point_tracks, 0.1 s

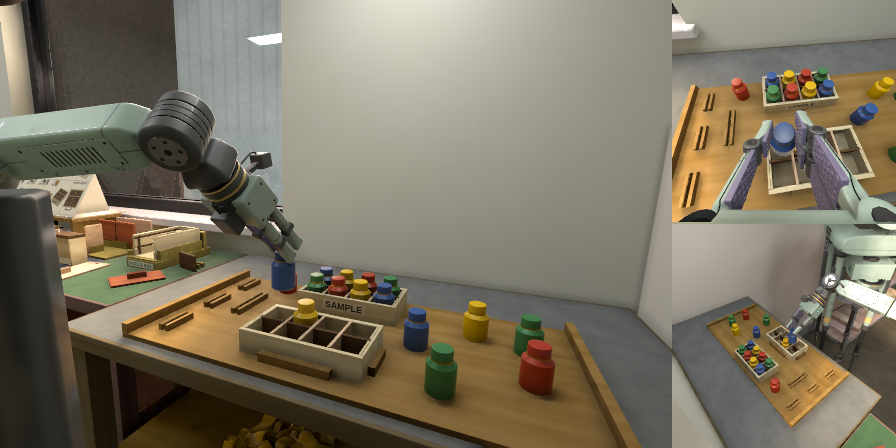R -92 35 584, 37 57 73, 86 10 -51, 27. Base. Camera 310, 2 -99 -17
0: (239.3, 198.9, 0.496)
1: (269.3, 242.0, 0.596)
2: (291.3, 245.7, 0.572)
base: (0.000, 0.000, 0.000)

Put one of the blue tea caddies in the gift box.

0: (238.1, 215.9, 0.505)
1: (273.2, 256.5, 0.598)
2: (282.5, 258.3, 0.588)
